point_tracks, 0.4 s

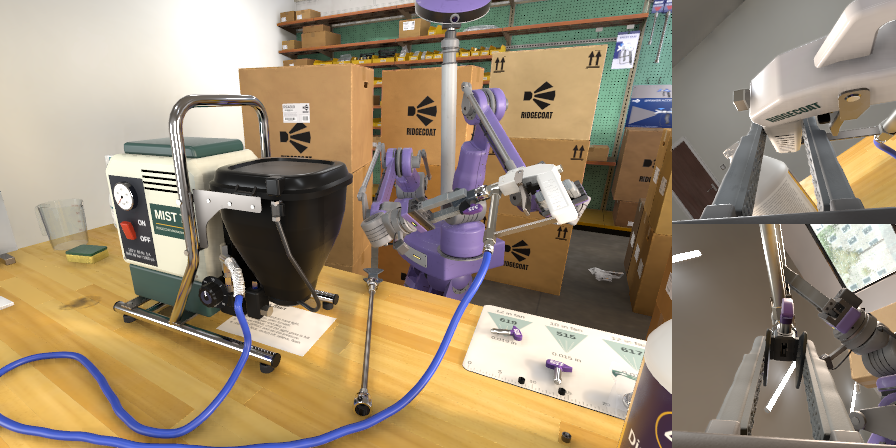R 272 -51 791, 70 -28 -66, 69 50 52, 30. L 371 -55 641, -59 -6 -81, -75 41 52, 32. Camera 447, -1 -95 -31
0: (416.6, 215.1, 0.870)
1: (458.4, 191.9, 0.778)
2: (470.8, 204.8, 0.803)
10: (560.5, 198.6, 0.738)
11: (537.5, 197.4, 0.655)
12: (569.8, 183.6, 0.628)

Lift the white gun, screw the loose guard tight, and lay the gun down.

0: (418.3, 215.3, 0.867)
1: (464.9, 199.4, 0.780)
2: (468.2, 197.2, 0.796)
10: (561.2, 201.4, 0.733)
11: (546.7, 190.9, 0.643)
12: (559.2, 185.7, 0.633)
